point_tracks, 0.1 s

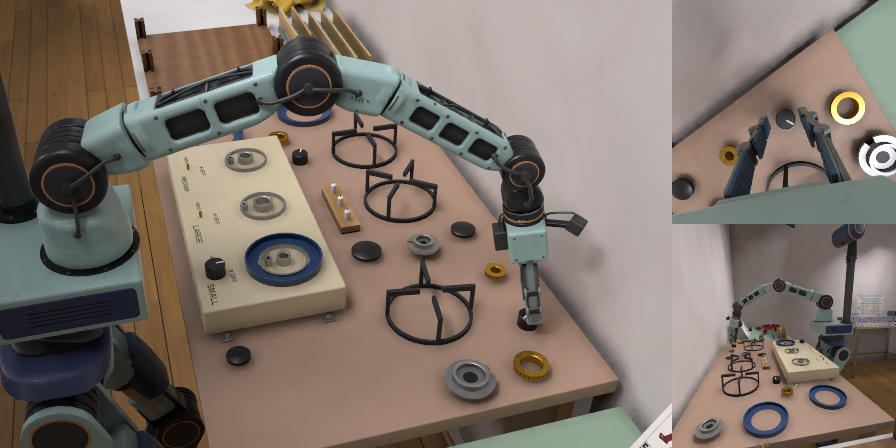R 335 132 1379, 20 80 56, -7 58 -81, 52. Base. Camera 966, 0 -81 -59
0: (525.6, 244.9, 1.312)
1: (527.9, 286.5, 1.408)
2: (533.3, 314.3, 1.350)
base: (0.000, 0.000, 0.000)

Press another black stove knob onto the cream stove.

0: (524.4, 252.3, 1.319)
1: (526.9, 293.1, 1.415)
2: (532.1, 321.0, 1.357)
